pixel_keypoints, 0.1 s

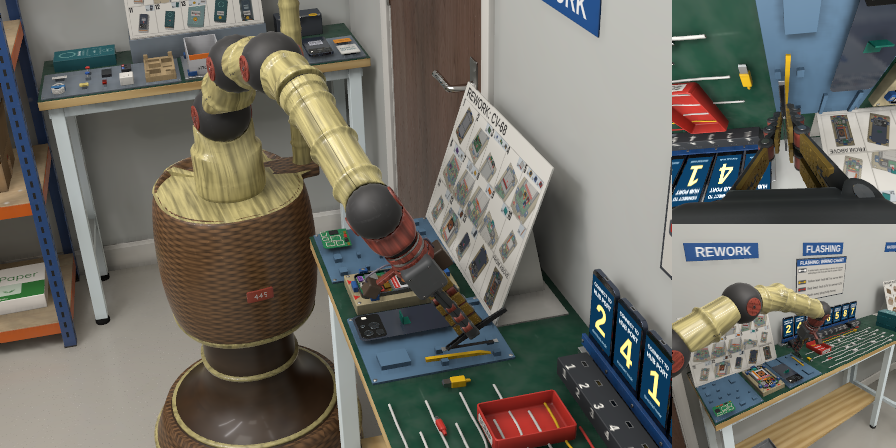R 213 164 1581, 57 66 50, -18 -49 85, 6. Base. Camera 1782, -7 -88 -48

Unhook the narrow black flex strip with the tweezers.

R592587501633663501629652499
